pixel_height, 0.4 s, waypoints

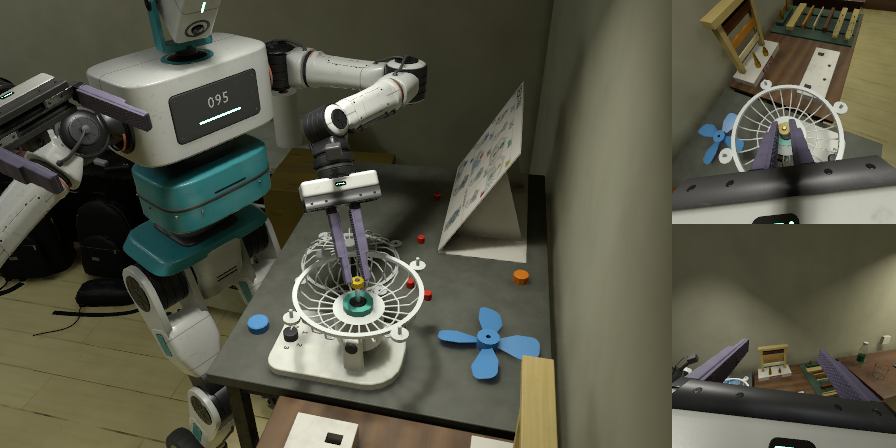R -297 272 610, 85 15 -50, -52 14 -84, 128. L -1 586 747, 15 79 -59, -97 0 -24, 19. Base. Camera 773, -3 54 84, 100 6 0

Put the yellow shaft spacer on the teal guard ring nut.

R098148501 L356274186502500500481
